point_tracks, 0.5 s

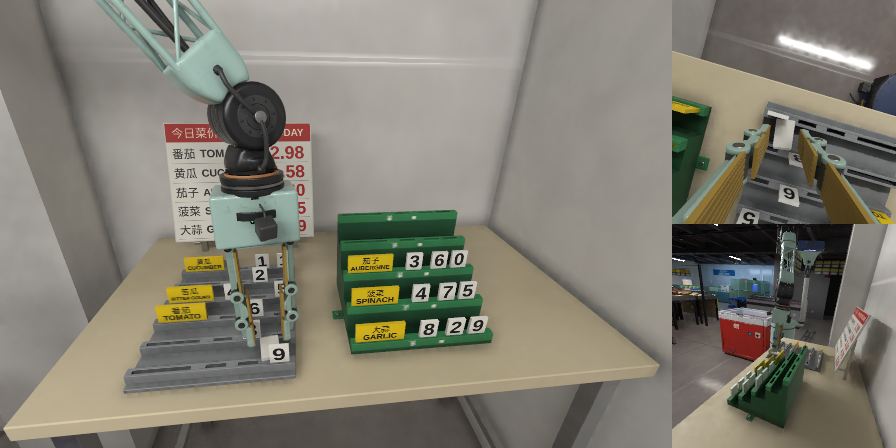R -116 173 561, 2 94 34, -97 10 -24, 46. Base. Camera 456, 1 -91 -41
0: (260.3, 260.9, 0.521)
1: (286.3, 321.4, 0.569)
2: (247.0, 328.2, 0.553)
base: (0.000, 0.000, 0.000)

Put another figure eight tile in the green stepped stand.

0: (261.7, 267.8, 0.521)
1: (287.1, 327.5, 0.570)
2: (247.9, 334.3, 0.554)
